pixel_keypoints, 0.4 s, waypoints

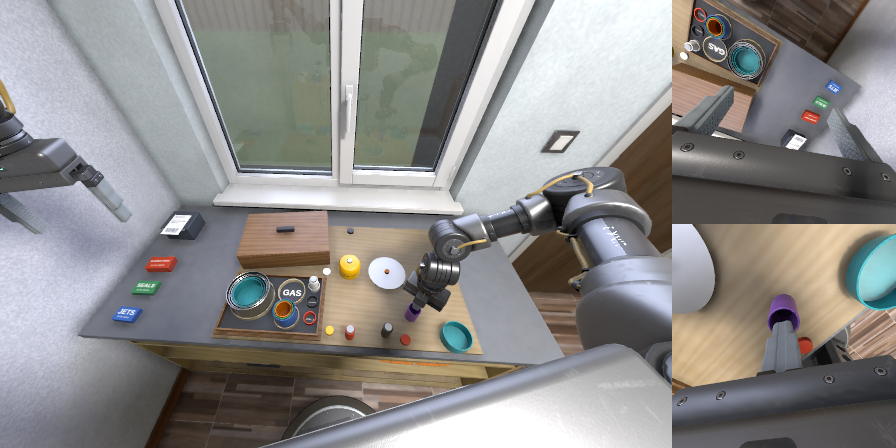R 252 253 696, 0 69 72, 78 45 -43, 0. L -414 -8 362, 0 69 72, -98 16 -15, 110. Base. Camera 777, 0 -69 -72

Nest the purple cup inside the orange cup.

R588597525 L166388499 B500500500
